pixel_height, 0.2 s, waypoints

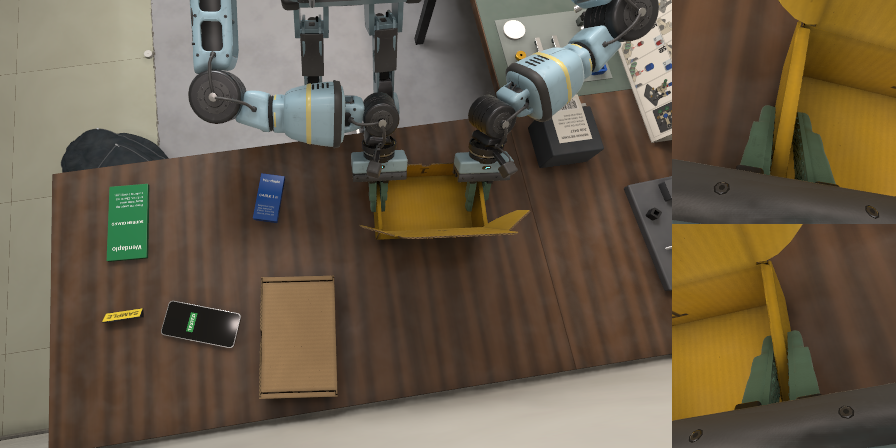R 101 956 305, 4 76 -64, -100 1 -6, 9. L 322 975 313, 2 77 -64, -100 -1 -5, 17. Base. Camera 1008, 1 96 26, 100 -1 0

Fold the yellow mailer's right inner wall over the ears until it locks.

R375208041501500501492 L473204032500499500499 B500500500
